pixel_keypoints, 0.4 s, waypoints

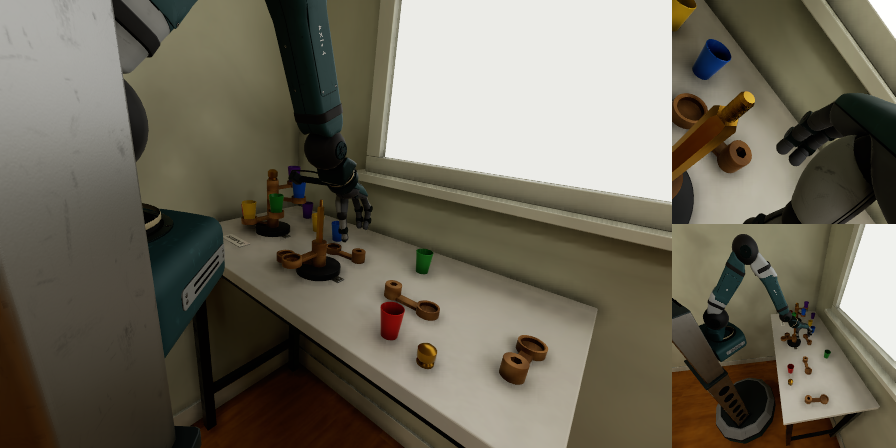R 41 13 745, 7 92 38, 53 -35 77, 63, tips 15 8 125, 21 86 126, 4 85 125. Base. Camera 367, 6 -94 -33

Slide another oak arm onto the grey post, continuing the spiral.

R535453544511523573535514546t500500500i500500500m500500500 B500500500
